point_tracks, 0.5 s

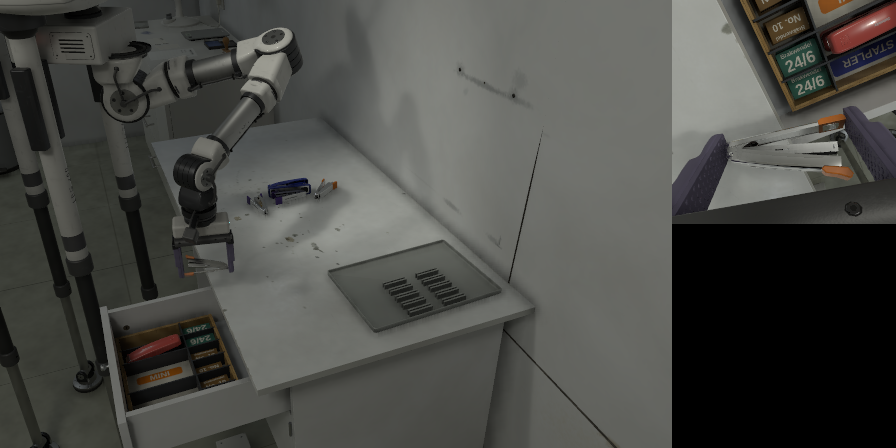R -275 94 1320, -1 86 50, -98 10 -19, 92. Base. Camera 942, 0 -86 -50
0: (199.5, 218.2, 1.260)
1: (231.9, 264.4, 1.331)
2: (178.3, 270.4, 1.310)
base: (0.000, 0.000, 0.000)

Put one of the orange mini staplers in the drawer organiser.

0: (151.1, 272.0, 1.154)
1: (183.5, 301.7, 1.261)
2: (129.4, 314.2, 1.227)
